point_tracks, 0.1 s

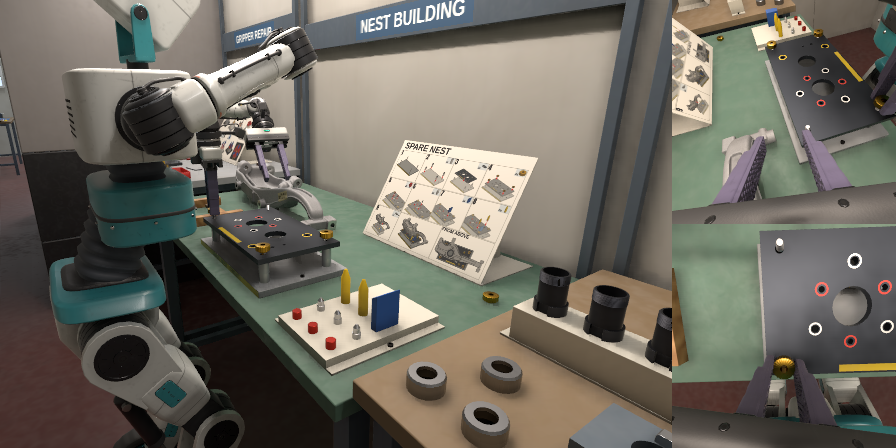R -324 -40 1122, 0 96 30, 40 27 -88, 28. L -175 -142 1255, 28 87 -41, -92 12 -38, 52. Base. Camera 384, 0 -95 -30
0: (208.7, 162.5, 1.087)
1: (211.3, 205.5, 1.144)
2: (213.9, 210.0, 1.101)
10: (267.0, 142.9, 1.304)
11: (263.9, 176.0, 1.241)
12: (287.5, 174.2, 1.269)
base: (0.000, 0.000, 0.000)

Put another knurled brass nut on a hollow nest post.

0: (209.0, 165.6, 1.089)
1: (212.3, 209.7, 1.134)
2: (213.4, 211.6, 1.116)
